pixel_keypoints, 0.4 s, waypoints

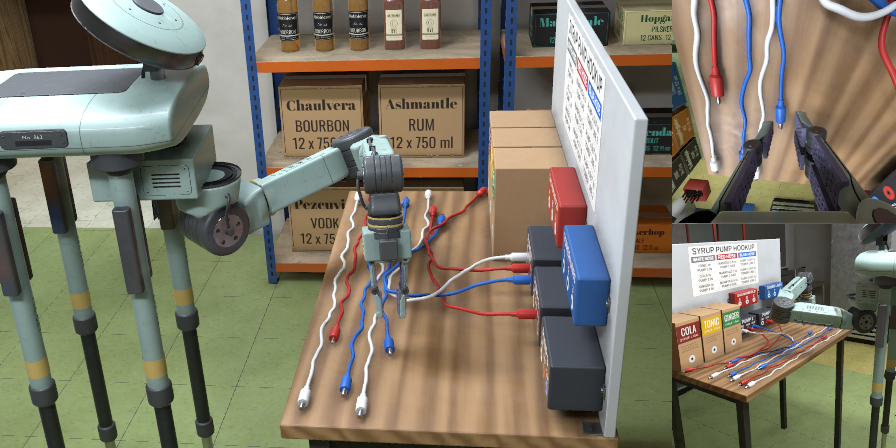R 99 150 1567, 7 97 23, 100 -7 2, 27. Base. Camera 889, -5 -90 -42

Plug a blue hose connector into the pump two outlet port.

R548571514539665514564663513
